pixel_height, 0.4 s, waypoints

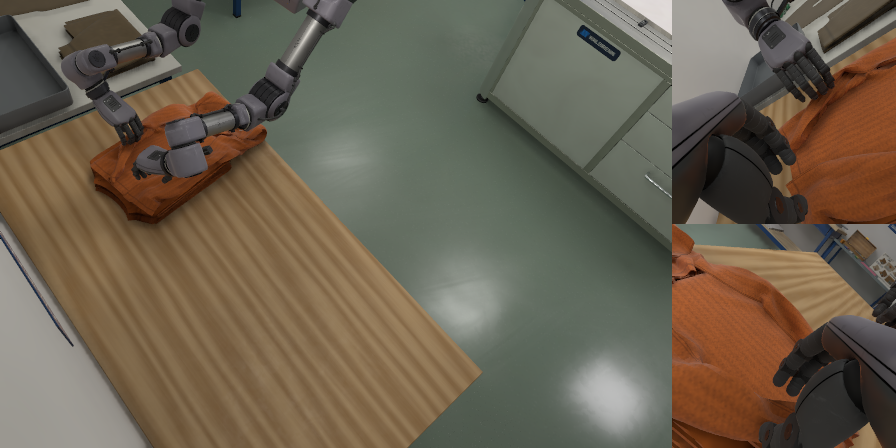R -412 1242 1050, 7 100 -4, 85 -8 -52, 34, tips 15 22 124, 23 71 125, 5 71 125, -13 71 122, -33 72 109. L -290 1173 858, -14 99 6, 82 15 -56, 29, tips 15 -25 124, 22 -69 125, 5 -69 125, -13 -69 122, -33 -69 109. Base. Camera 1362, 14 84 53, 99 -16 0

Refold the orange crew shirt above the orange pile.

R130134106500500500499t500500500i500500500m500500500r500500500l500500500 L157173189500500500499t500500500i500499500m500500500r500501500l500501500 B500500500
